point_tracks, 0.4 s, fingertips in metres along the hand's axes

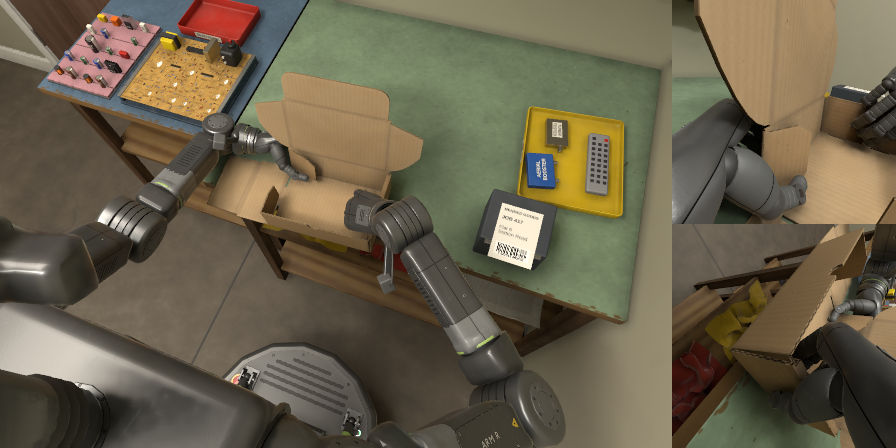R 82 -9 898, 39 -4 92, -91 -16 38, 7, tips 14 36 125, 22 60 127, 5 56 124, -13 55 122, -18 34 77. L -50 -119 972, 67 72 15, -74 63 24, 38, tips 20 -23 121, 21 -75 125, 4 -75 125, -12 -76 121, -28 -78 109. Base. Camera 1621, -7 -43 -90
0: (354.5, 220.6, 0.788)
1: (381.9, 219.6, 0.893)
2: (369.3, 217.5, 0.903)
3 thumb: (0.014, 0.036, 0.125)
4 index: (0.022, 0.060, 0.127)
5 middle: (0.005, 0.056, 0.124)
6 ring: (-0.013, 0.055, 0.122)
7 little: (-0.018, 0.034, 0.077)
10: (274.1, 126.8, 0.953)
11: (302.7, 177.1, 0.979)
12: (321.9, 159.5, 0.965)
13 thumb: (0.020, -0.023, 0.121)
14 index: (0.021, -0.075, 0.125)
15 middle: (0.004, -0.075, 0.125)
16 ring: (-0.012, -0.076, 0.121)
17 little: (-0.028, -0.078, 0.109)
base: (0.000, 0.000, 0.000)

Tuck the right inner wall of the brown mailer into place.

0: (355.3, 223.3, 0.800)
1: (380.3, 222.6, 0.907)
2: (371.1, 221.0, 0.915)
3 thumb: (0.019, 0.054, 0.119)
4 index: (0.021, 0.056, 0.125)
5 middle: (0.004, 0.050, 0.122)
7 little: (-0.017, 0.034, 0.080)
10: (274.1, 129.2, 0.959)
11: (301.0, 180.6, 0.986)
12: (323.6, 159.9, 0.969)
13 thumb: (0.007, -0.012, 0.123)
15 middle: (0.004, -0.076, 0.125)
16 ring: (-0.013, -0.076, 0.121)
17 little: (-0.028, -0.079, 0.109)
